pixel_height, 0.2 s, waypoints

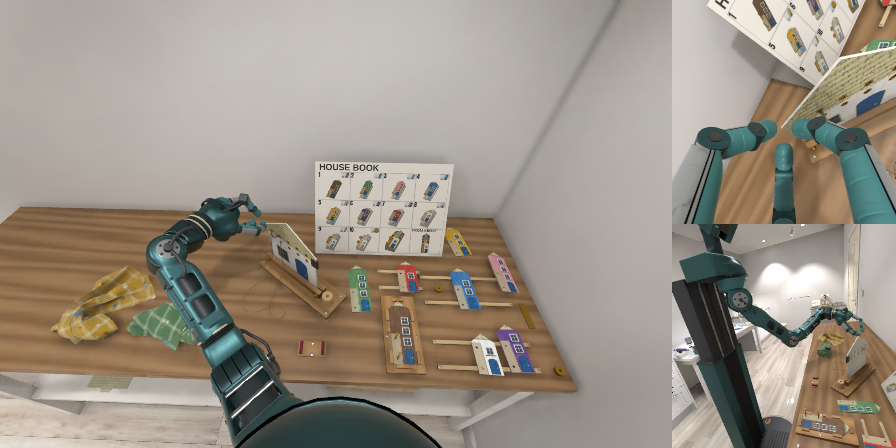R -207 523 512, 46 64 61, -4 70 -71, 18, tips 0 -17 152, 15 9 152, -15 9 152. Base. Camera 755, 0 72 69, 100 0 0

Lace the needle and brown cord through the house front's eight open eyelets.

R259230215514501479500t500500500i500500500m500500500 B500500500
